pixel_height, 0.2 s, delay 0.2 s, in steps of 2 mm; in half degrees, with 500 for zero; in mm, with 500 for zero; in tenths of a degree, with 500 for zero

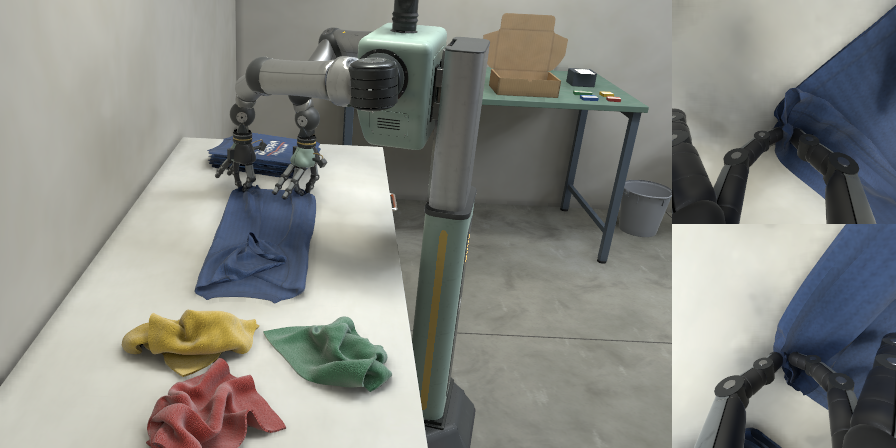R -60 805 2036, 0 100 0, -73 0 -69, 5, tips 0 -10 146, 23 102 129, 0 13 146, -23 103 129. L -257 802 2038, -1 100 -1, 69 0 -72, 4, tips 0 15 146, 23 -102 129, 0 -7 148, -23 -103 129. Base. Camera 1625, 2 41 91, 100 -5 0

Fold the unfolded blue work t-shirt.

R304190408500500499495t500513495i500498501m500488494r500497503 L242187410500500500496t500471484i500506505m500541470r500508506 B500500500
